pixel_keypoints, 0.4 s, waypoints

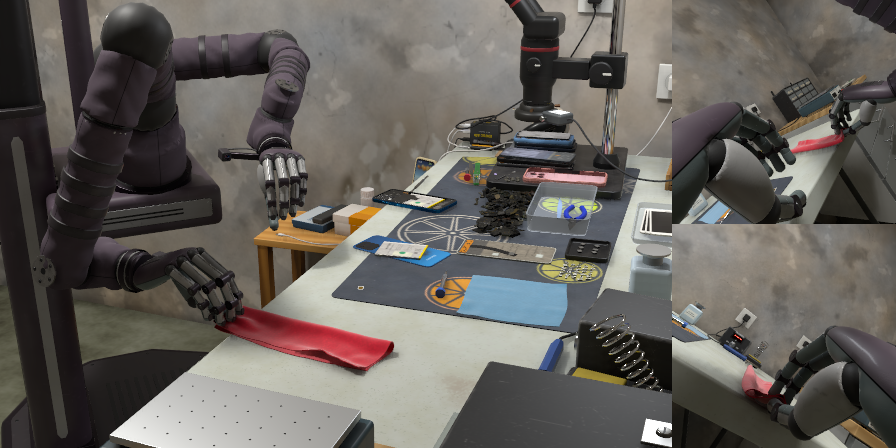R -153 129 1264, 73 67 -17, 49 -68 -55, 0, tips 16 37 139, 21 51 141, 4 47 140, -12 43 136, -27 46 121. L -103 -12 1476, 9 92 -38, -16 39 91, 30, tips 15 -20 140, 21 -65 141, 4 -65 141, -13 -65 136, -27 -68 121. Camera 564, -3 -94 -34

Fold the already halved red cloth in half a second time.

R346509482396607487403596487t501516494i499489495m500495498r500500500l500500500 L434394500t500499500i500500500m500500500r500500500l500500500
